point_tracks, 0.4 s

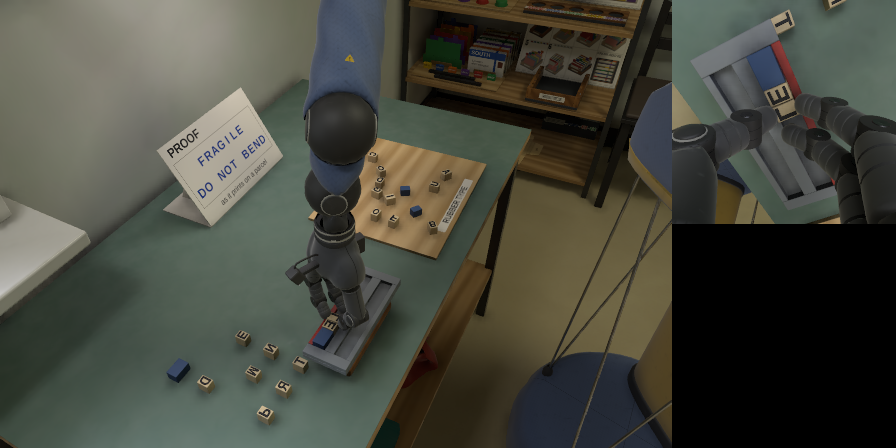R 4 149 912, 3 75 66, -55 -54 64, 9, tips 0 -18 176, 15 19 178, -15 9 175. Camera 797, -4 -75 -66
0: (335.3, 261.6, 0.832)
1: (342.5, 317.3, 0.902)
2: (332.9, 306.2, 0.921)
3: (0.000, -0.018, 0.176)
4: (0.015, 0.019, 0.178)
5: (-0.015, 0.009, 0.175)

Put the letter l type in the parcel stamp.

0: (335.5, 262.0, 0.831)
1: (342.3, 317.3, 0.903)
2: (333.4, 307.0, 0.920)
3: (0.000, -0.019, 0.176)
4: (0.015, 0.018, 0.178)
